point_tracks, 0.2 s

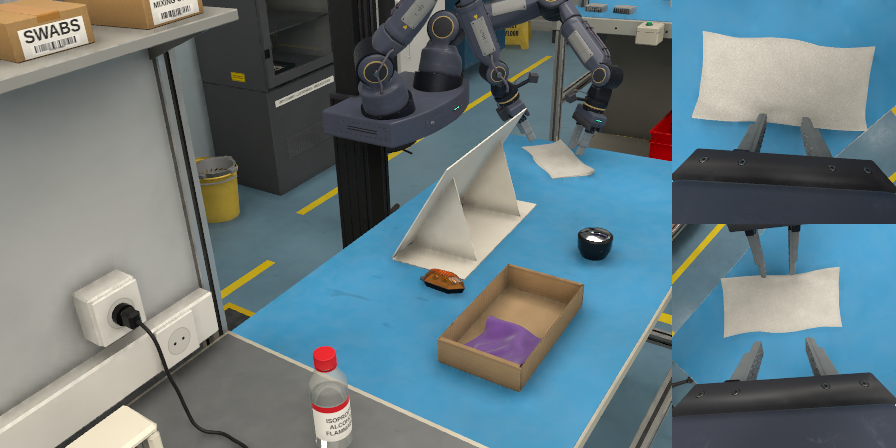R 560 -267 2066, 54 72 44, 11 46 -88, 57. L 719 -228 2110, -25 87 42, -11 -46 88, 46. Base. Camera 880, -8 -88 -47
0: (508.6, 99.3, 2.013)
1: (521.6, 127.6, 2.100)
2: (530.8, 136.5, 2.032)
10: (591.6, 109.3, 2.059)
11: (570.9, 143.0, 2.139)
12: (579.9, 151.0, 2.081)
base: (0.000, 0.000, 0.000)

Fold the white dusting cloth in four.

0: (508.5, 99.3, 2.013)
1: (521.6, 127.6, 2.100)
2: (530.8, 136.5, 2.032)
10: (591.2, 112.4, 2.065)
11: (570.7, 145.9, 2.145)
12: (579.7, 153.9, 2.087)
